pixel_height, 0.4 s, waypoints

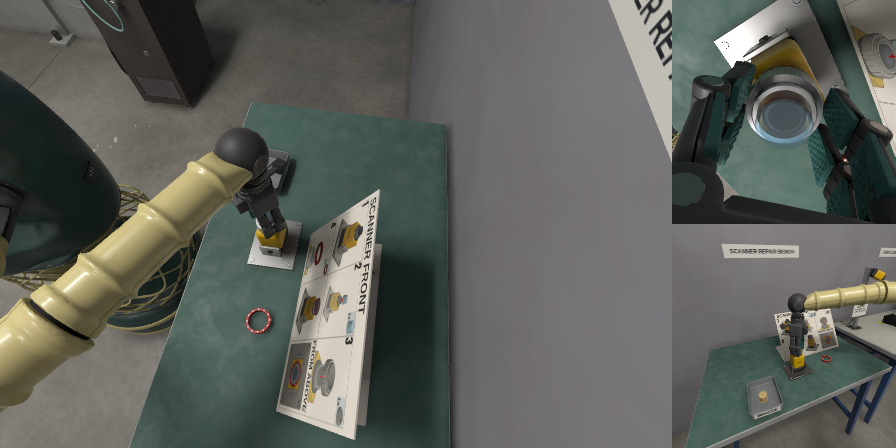R -148 670 349, 0 100 0, 59 0 -81, 53. Camera 813, 1 89 45, 100 -2 0

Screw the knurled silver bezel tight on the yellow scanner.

R266217142501596500490
